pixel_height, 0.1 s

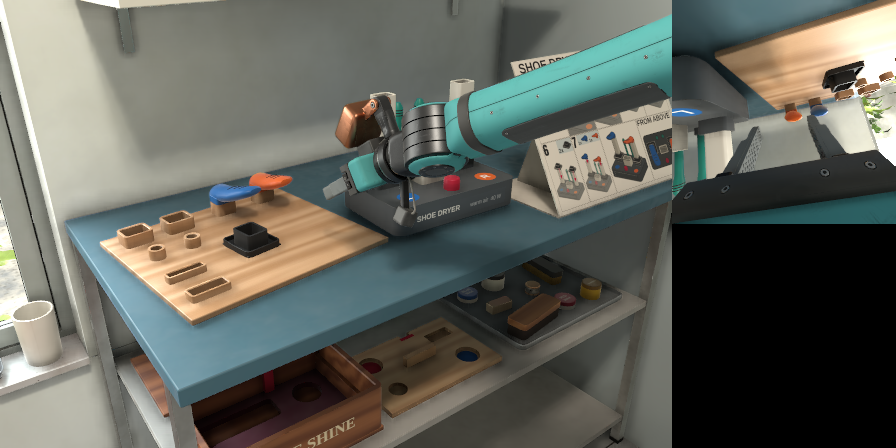R 9 360 937, -52 54 67, -79 0 -62, 63. Camera 471, -1 41 91, 100 3 0

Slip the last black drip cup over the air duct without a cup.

R308208090504493503500
